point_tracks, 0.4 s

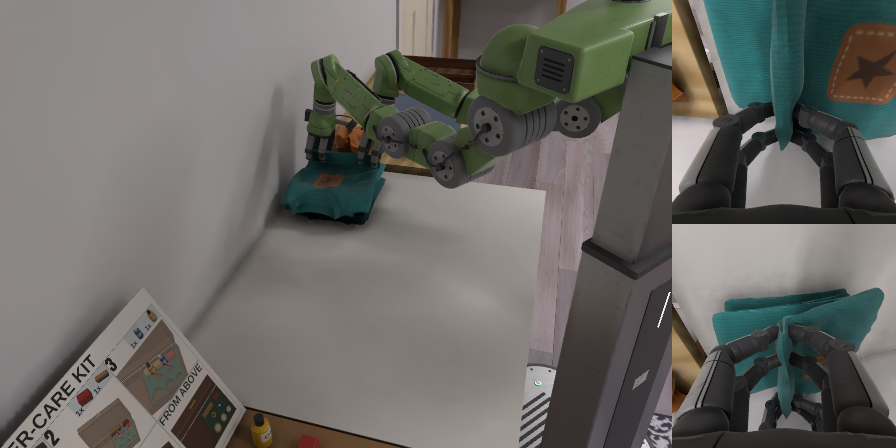R 88 -167 1661, -21 90 37, -28 31 -91, 4, tips 18 -10 144, 18 10 144, -18 11 144, -18 -7 143. L -47 -186 1699, -11 75 66, -30 61 -74, 3, tips 18 10 143, 18 -9 144, -18 -9 144, -18 10 144. Base. Camera 916, -5 -82 -57
0: (378.2, 117.6, 1.616)
1: (368.7, 159.9, 1.672)
2: (366.7, 161.8, 1.650)
3: (0.018, -0.010, 0.144)
4: (0.018, 0.010, 0.144)
5: (-0.018, 0.011, 0.144)
6: (-0.018, -0.007, 0.143)
10: (322.0, 117.8, 1.620)
11: (316.7, 157.5, 1.691)
12: (319.4, 153.1, 1.708)
13: (0.018, 0.010, 0.143)
14: (0.018, -0.009, 0.144)
15: (-0.018, -0.009, 0.144)
16: (-0.018, 0.010, 0.144)
base: (0.000, 0.000, 0.000)

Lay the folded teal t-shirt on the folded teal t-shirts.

0: (380.8, 117.7, 1.640)
1: (371.0, 159.3, 1.695)
2: (369.3, 161.0, 1.676)
3: (0.018, 0.018, 0.127)
4: (0.018, -0.030, 0.114)
5: (-0.018, -0.029, 0.116)
6: (-0.018, 0.029, 0.116)
10: (326.1, 117.1, 1.648)
11: (319.9, 156.2, 1.717)
12: (322.2, 152.6, 1.732)
13: (0.018, -0.017, 0.127)
14: (0.018, 0.030, 0.115)
15: (-0.018, 0.030, 0.115)
16: (-0.018, -0.029, 0.116)
